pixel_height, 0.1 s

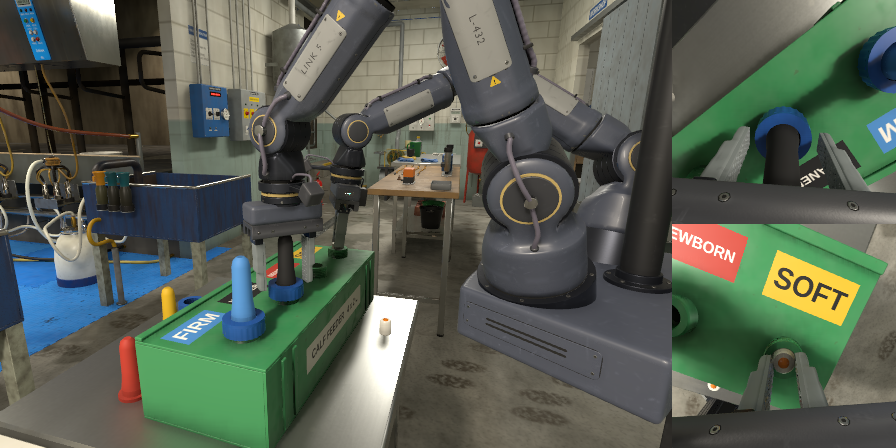R 6 231 824, -12 99 -1, -11 0 99, 21. L -79 229 599, 0 100 0, -88 0 -48, 65. Base. Camera 382, 0 23 97, 100 0 0

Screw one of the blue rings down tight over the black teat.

R337239149500500500494 L285276152500500500479 B500500500
